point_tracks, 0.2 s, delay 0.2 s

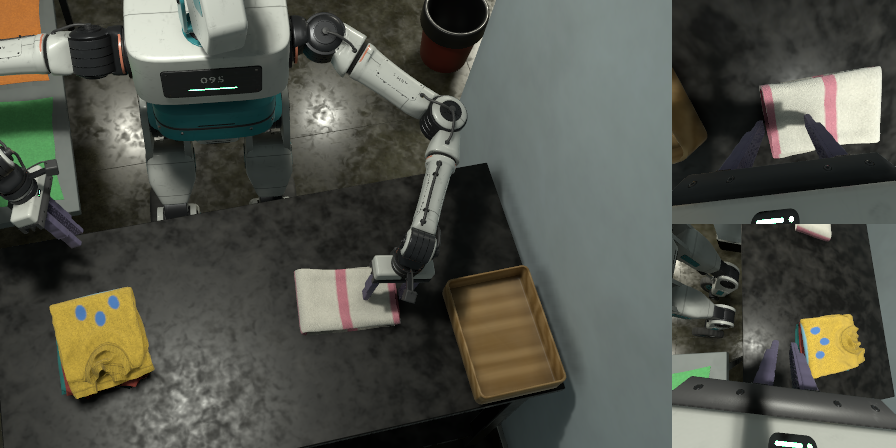R -551 25 1839, 36 53 77, 5 81 -58, 21. L 110 157 1986, -22 43 87, -97 0 -25, 74. Base. Camera 1882, 7 -43 -90
0: (37.8, 203.8, 1.747)
1: (74.6, 227.0, 1.851)
2: (72.2, 242.9, 1.827)
10: (398.2, 271.9, 1.881)
11: (363.3, 292.6, 1.975)
12: (402.9, 291.7, 1.998)
base: (0.000, 0.000, 0.000)

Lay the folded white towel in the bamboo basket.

10: (397.2, 274.0, 1.892)
11: (362.5, 294.6, 1.985)
12: (401.9, 293.6, 2.008)
